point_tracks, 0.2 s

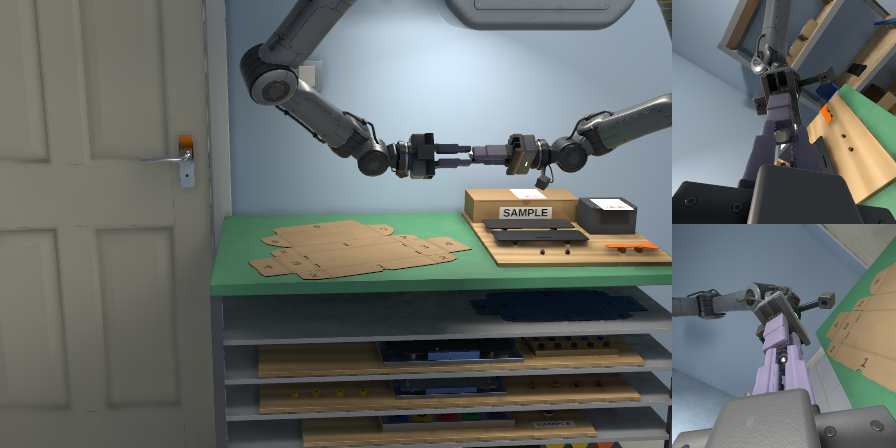R 317 -155 1889, -100 1 -6, -5 50 86, 9. L 289 -152 1885, 100 -1 6, 2 99 -14, 20. Base. Camera 1442, 0 -97 -25
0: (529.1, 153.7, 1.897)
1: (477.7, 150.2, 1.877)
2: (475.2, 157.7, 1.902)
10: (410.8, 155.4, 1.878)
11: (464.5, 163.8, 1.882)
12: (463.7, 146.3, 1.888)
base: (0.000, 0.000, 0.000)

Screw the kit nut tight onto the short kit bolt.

0: (529.0, 154.2, 1.897)
1: (477.7, 153.2, 1.876)
2: (475.0, 155.7, 1.903)
10: (410.7, 155.7, 1.878)
11: (465.2, 162.0, 1.873)
12: (462.8, 148.1, 1.896)
